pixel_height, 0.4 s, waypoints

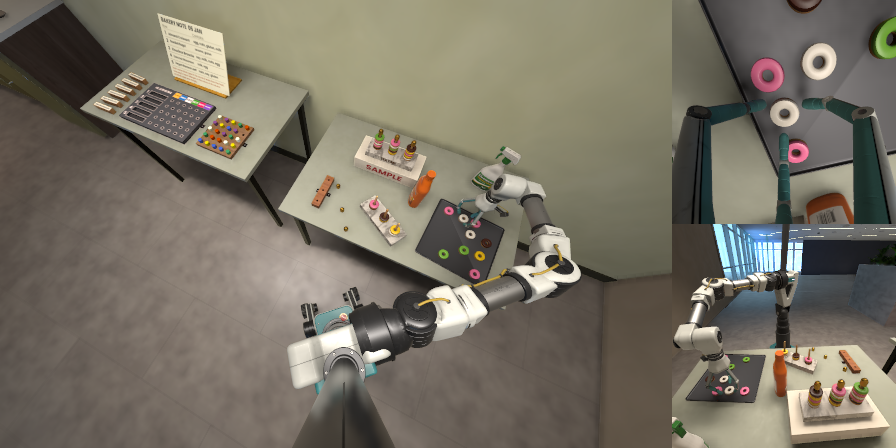R 625 1007 430, 0 100 0, -98 0 -20, 58, tips 0 -35 199, 31 18 200, -31 17 200. Base. Camera 1038, -1 93 37, 100 1 0

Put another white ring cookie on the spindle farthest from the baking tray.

R464217023500500500490t500505500i495497500m505498500 B500500500
